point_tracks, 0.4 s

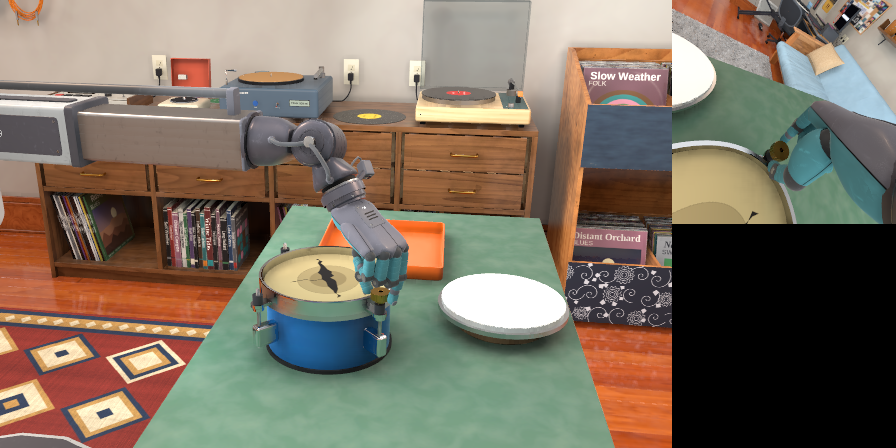R 65 97 1031, -1 93 37, 73 26 -64, 13, tips 16 23 122, 15 70 123, 7 33 78, -8 29 71, -18 30 63. Base. Camera 592, 0 -94 -35
0: (382.8, 212.6, 0.987)
1: (371.0, 286.6, 1.041)
2: (388.6, 293.9, 1.020)
3: (0.016, 0.023, 0.122)
4: (0.015, 0.070, 0.123)
5: (0.007, 0.033, 0.078)
6: (-0.008, 0.029, 0.071)
7: (-0.018, 0.030, 0.063)
base: (0.000, 0.000, 0.000)

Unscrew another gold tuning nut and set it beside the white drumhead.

0: (382.7, 212.6, 0.986)
1: (379.4, 285.3, 1.045)
2: (380.4, 296.0, 1.013)
3: (0.015, 0.024, 0.121)
5: (0.006, 0.036, 0.085)
6: (-0.008, 0.031, 0.078)
7: (-0.018, 0.032, 0.070)
